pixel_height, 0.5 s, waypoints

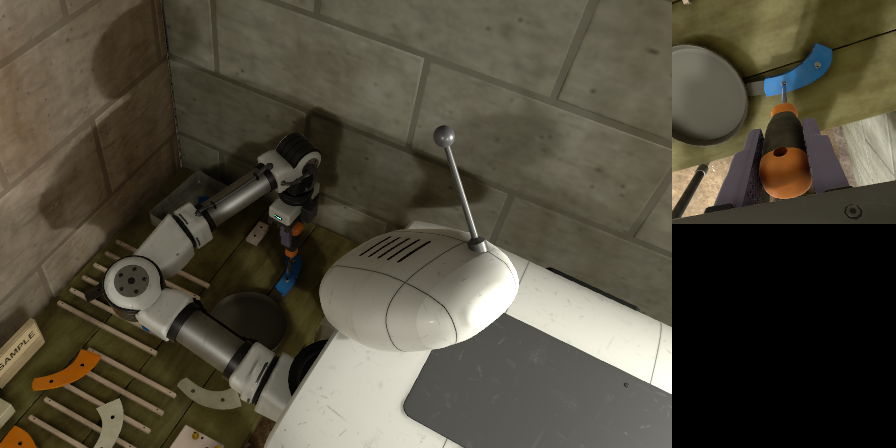R 4 1055 872, -2 100 1, 51 0 86, 30. Base. Camera 1237, 7 76 65, 100 -9 0

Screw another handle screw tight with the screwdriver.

R289238169499542499491 B500500500
